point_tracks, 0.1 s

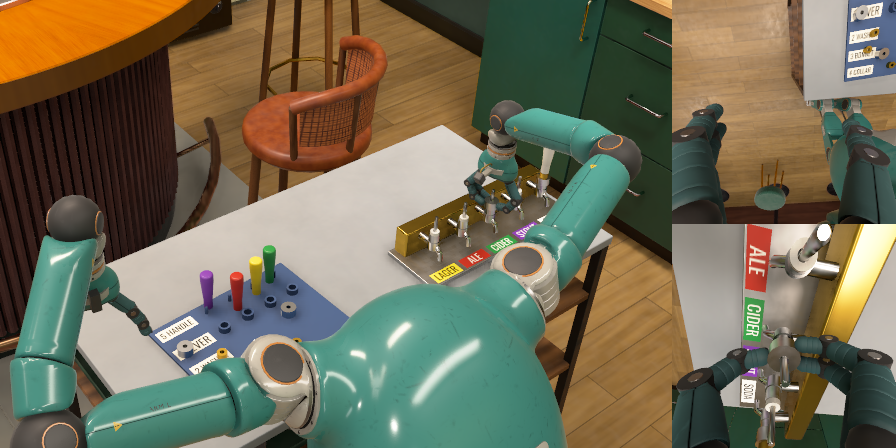R 343 -41 2079, -4 76 65, -77 -44 46, 23, tips 0 -22 129, 12 18 130, -12 19 131. L -358 180 1408, -3 78 62, 87 -29 40, 126, tips 0 75 145, 12 -74 147, -12 -74 147. Base. Camera 1335, 4 -78 -62
0: (498.0, 161.4, 2.001)
1: (498.1, 208.9, 2.069)
2: (481.4, 200.5, 2.089)
3: (0.000, -0.022, 0.129)
4: (0.012, 0.018, 0.130)
5: (-0.012, 0.019, 0.131)
10: (85.9, 283.6, 1.334)
11: (143.0, 326.7, 1.438)
12: (48.7, 359.9, 1.379)
13: (0.000, 0.075, 0.145)
14: (0.012, -0.074, 0.147)
15: (-0.012, -0.074, 0.147)
base: (0.000, 0.000, 0.000)

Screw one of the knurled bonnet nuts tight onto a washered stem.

0: (497.9, 161.8, 2.001)
1: (497.7, 209.1, 2.070)
2: (481.6, 201.0, 2.089)
3: (0.000, -0.023, 0.129)
4: (0.012, 0.019, 0.130)
10: (85.6, 283.7, 1.334)
11: (142.8, 326.8, 1.438)
12: (48.6, 360.0, 1.379)
